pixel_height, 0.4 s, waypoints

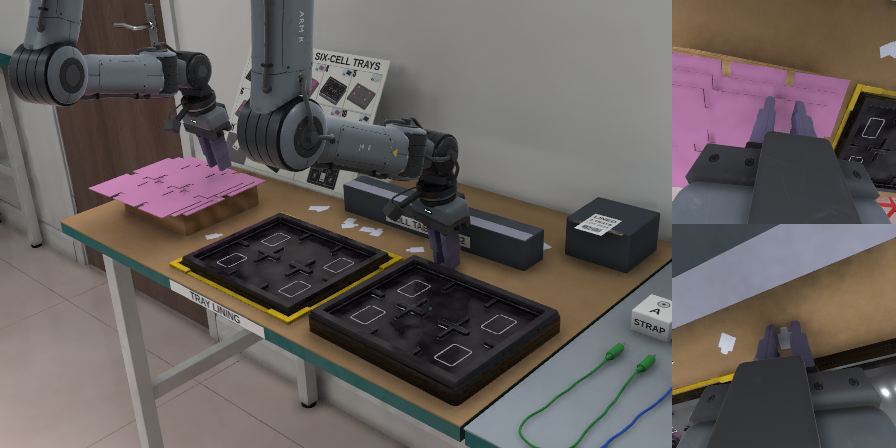R 148 718 1361, 11 99 8, 58 0 -81, 19. L -284 631 1682, 14 98 15, 71 0 -70, 24. Base. Camera 732, -3 42 90, 100 7 0

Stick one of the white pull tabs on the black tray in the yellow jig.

R445260007500500500499 L218160101
